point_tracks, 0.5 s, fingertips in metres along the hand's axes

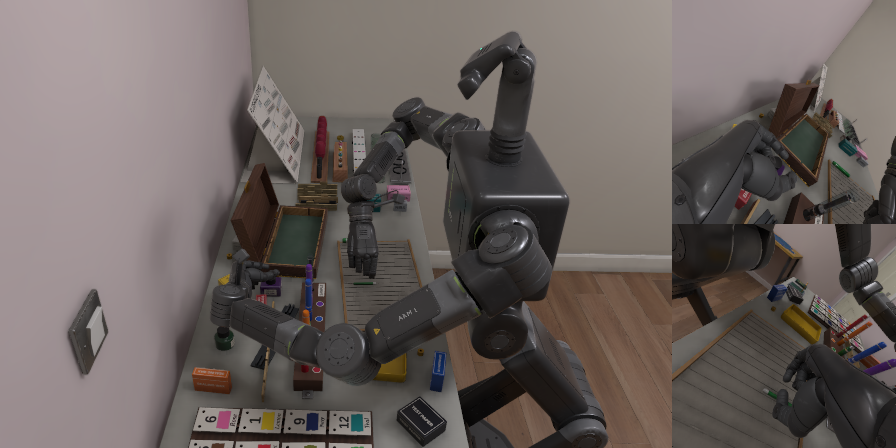R 88 129 1495, 5 86 51, 4 51 -86, 3, tips 17 34 106, 18 61 108, 6 43 74, -10 40 66, -21 39 60. L -162 111 1395, 67 -4 74, 70 34 -62, 11, tips 15 -29 124, 15 -65 126, 6 -43 74, -10 -41 66, -22 -39 59. Base. Camera 980, 2 -83 -56
0: (368.0, 233.6, 1.434)
1: (368.7, 270.4, 1.505)
2: (369.5, 275.6, 1.485)
3 thumb: (0.017, 0.034, 0.106)
4 index: (0.018, 0.061, 0.108)
5 middle: (0.006, 0.043, 0.074)
6 ring: (-0.010, 0.040, 0.066)
7 little: (-0.021, 0.039, 0.060)
10: (227.7, 274.0, 1.307)
11: (272.0, 271.3, 1.386)
12: (264.0, 266.3, 1.405)
13 thumb: (0.015, -0.029, 0.124)
14 index: (0.015, -0.065, 0.126)
15 middle: (0.006, -0.043, 0.074)
16 ring: (-0.010, -0.041, 0.066)
17 little: (-0.022, -0.039, 0.059)
base: (0.000, 0.000, 0.000)

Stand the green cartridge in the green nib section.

0: (366.9, 243.9, 1.450)
1: (367.6, 279.8, 1.521)
2: (368.4, 285.1, 1.502)
3 thumb: (0.017, 0.033, 0.106)
5 middle: (0.006, 0.043, 0.075)
6 ring: (-0.010, 0.040, 0.065)
10: (227.7, 274.1, 1.307)
11: (272.0, 271.3, 1.385)
12: (263.9, 266.3, 1.405)
13 thumb: (0.015, -0.028, 0.124)
17 little: (-0.021, -0.039, 0.060)
